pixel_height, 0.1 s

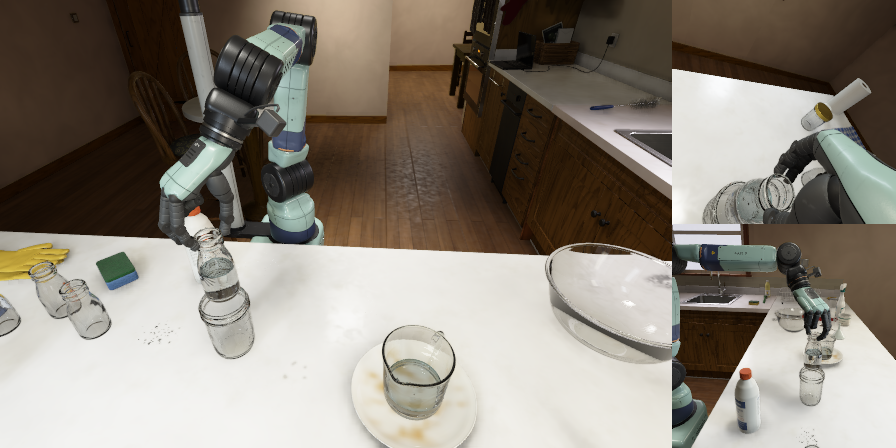R -201 300 438, 0 100 0, -79 0 -62, 34, tips 16 21 124, 24 70 125, 6 71 125, -10 43 56, -22 42 51. Camera 554, -1 55 84, 100 3 0

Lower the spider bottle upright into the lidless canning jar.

R206232254500500500485t502523494i499488497m500489497r500500500l500500500
